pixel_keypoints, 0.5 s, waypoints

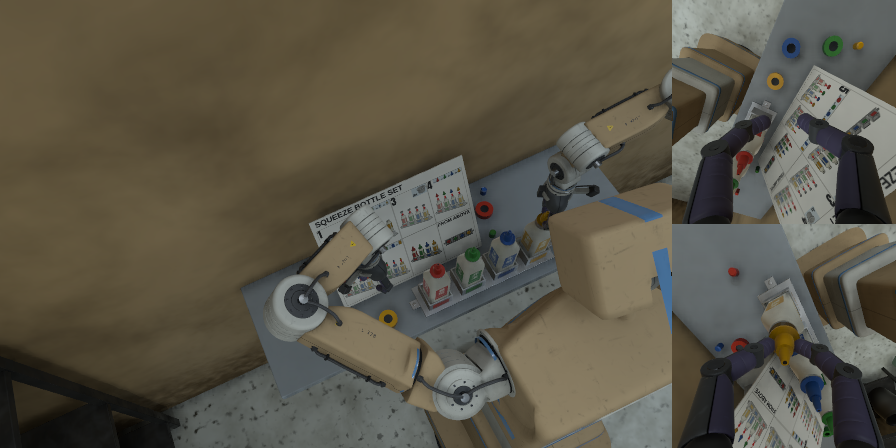R 508 -18 1382, 11 45 89, -11 89 -44, 18, tips 0 -17 146, 0 17 147. L 80 131 1300, 13 44 89, -80 -49 35, 28, tips 0 22 146, 0 -22 146. Base. Camera 2286, -13 -44 -89

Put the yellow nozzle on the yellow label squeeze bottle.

R717454510706483508706499511i500500500 L530555500525575501544594499t500500500i500500500 B500500500
